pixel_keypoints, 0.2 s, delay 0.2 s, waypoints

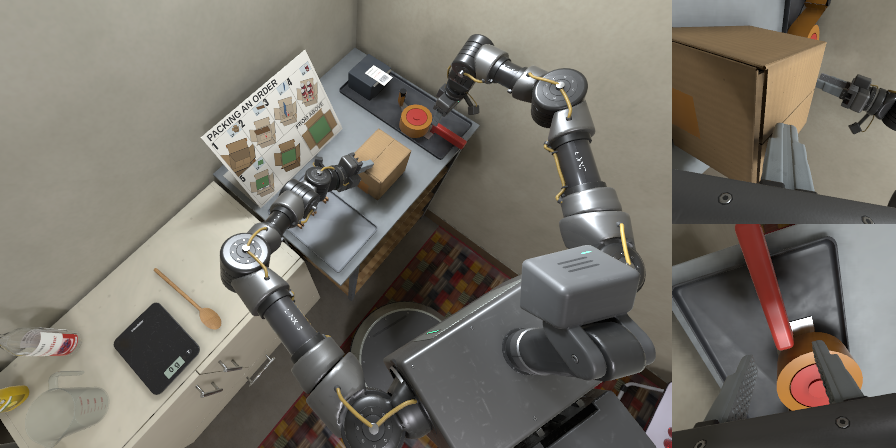R 356 -363 1136, -4 30 95, -69 68 -24, 54. L 100 -182 1027, 74 -36 57, 32 -56 -77, 0. Base. Camera 1036, -2 -36 -93

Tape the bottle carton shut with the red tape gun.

R614313527607337524595356524 L503427506533407508530414507 B500500500
